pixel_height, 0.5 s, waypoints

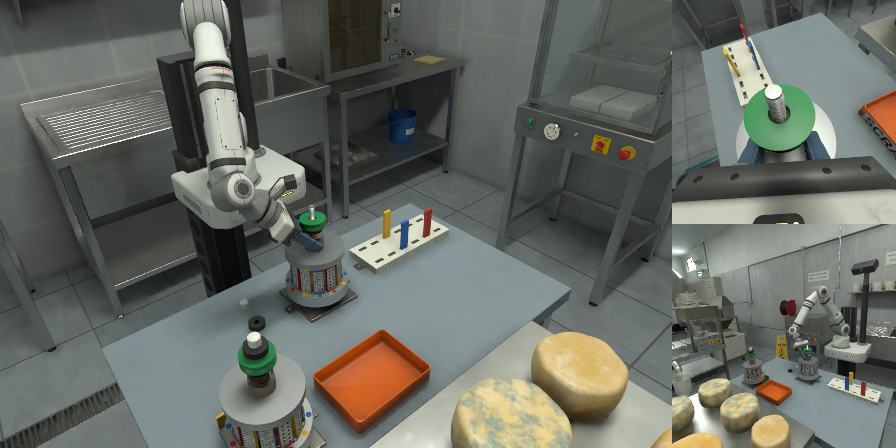R -73 612 884, 67 70 23, 32 0 -95, 43. Base. Camera 777, -2 54 84, 100 4 0

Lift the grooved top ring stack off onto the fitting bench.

R312230191499502501490 B500500500
